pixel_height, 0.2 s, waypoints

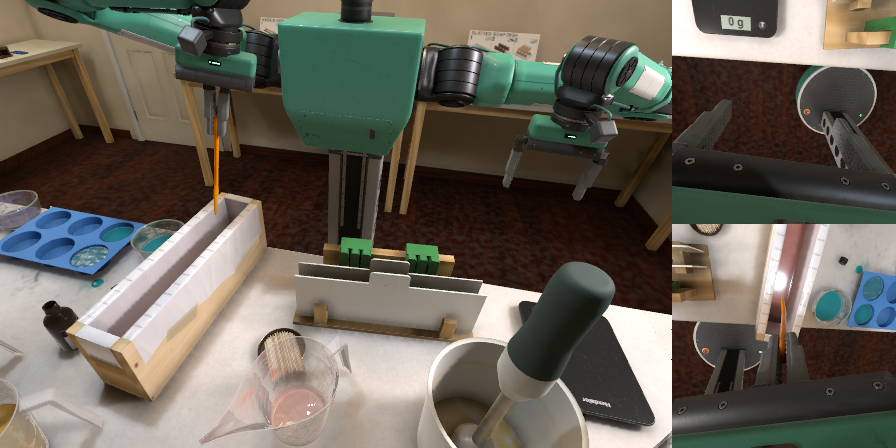R -195 236 562, -18 98 -5, -98 -19 -9, 6. L 390 330 551, 0 100 0, -95 0 32, 110. Base. Camera 582, 1 61 79, 100 -2 0

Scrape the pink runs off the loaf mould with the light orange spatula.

R213129343500503500494 L541185252500500500500 B500500500
